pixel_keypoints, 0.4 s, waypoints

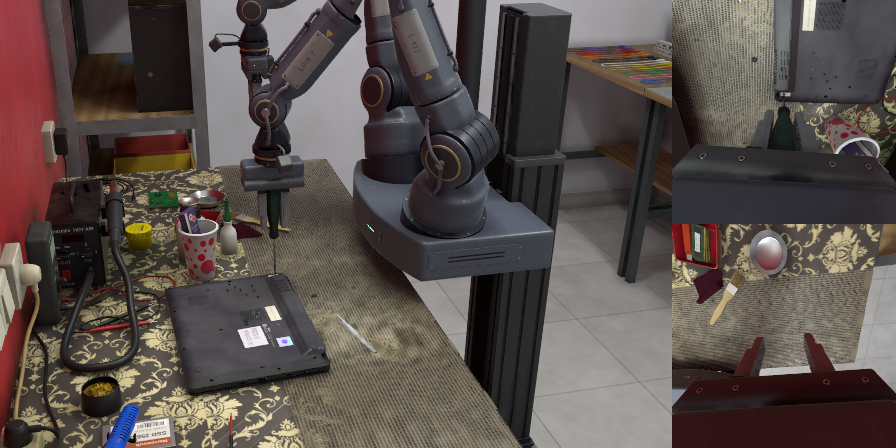R -190 -281 1888, -1 91 40, -24 -39 89, 50. L -117 -5 1506, -1 91 41, -97 9 -22, 26. Base. Camera 747, 1 -91 -41

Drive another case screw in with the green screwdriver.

R417245500 L436407500432497502442496498 B500500500
